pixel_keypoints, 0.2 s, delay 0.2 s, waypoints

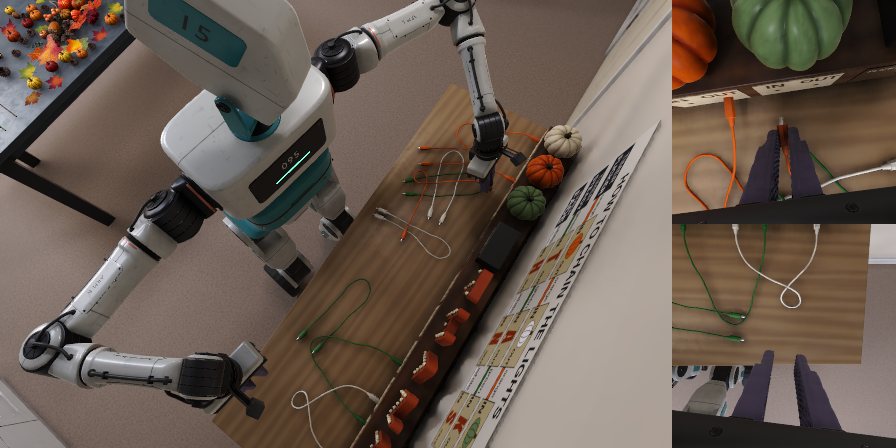R -173 331 849, 14 36 92, -69 70 -18, 26. L 438 -112 1144, 30 45 84, -57 79 -21, 12. Base. Camera 1123, -9 -32 -94

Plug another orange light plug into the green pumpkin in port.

R399726500 L649405502647445503650438501 B500500500
